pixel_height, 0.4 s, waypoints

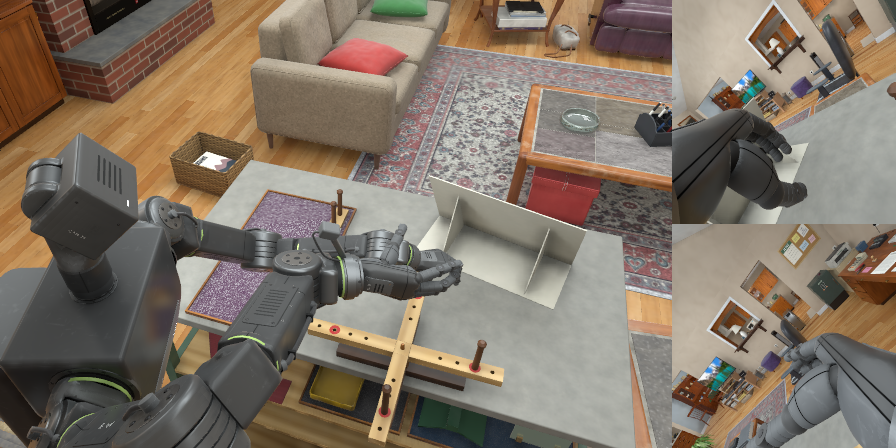R 132 563 554, 67 1 75, 74 15 -66, 81, tips 13 -10 103, 18 89 104, 3 90 105, -11 90 102, -24 88 86. L 247 950 816, 37 93 4, -91 38 -15, 33, tips 12 -16 105, 17 -63 106, 3 -62 105, -11 -63 103, -24 -64 91. Base. Camera 1165, -1 68 73, 100 1 0

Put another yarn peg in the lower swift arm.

R427247602500500500500 L404244199503470495500t500500500l500500500 B500500500
